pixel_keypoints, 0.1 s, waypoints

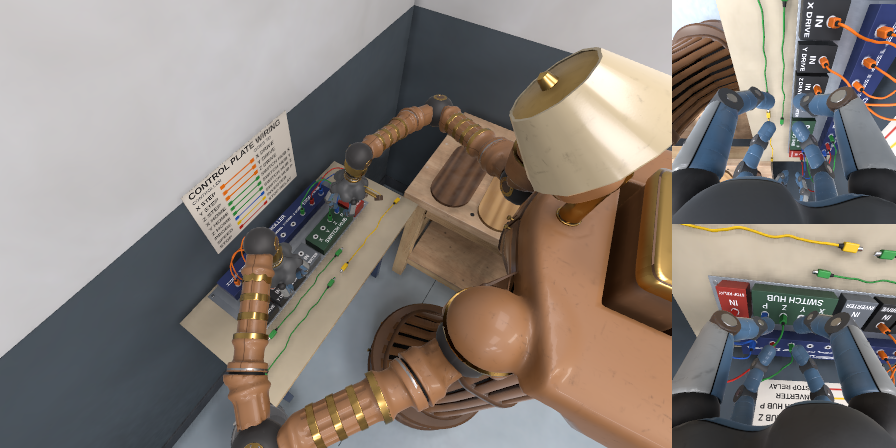R 29 -76 1244, -14 45 88, -95 17 -24, 43, tips 0 -31 179, 31 0 179, 0 31 179, -31 0 179. L -149 166 1043, 10 42 90, -98 21 1, 43, tips 0 31 179, 31 0 179, 0 -31 179, -31 0 179. Base. Camera 1221, -1 -54 -84

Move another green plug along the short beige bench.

R522451474520475476508481472t500500500i500500500m500500500r501500500 L433596482431616481453608483t500499500i501500500m500500500r500500500 B500500500
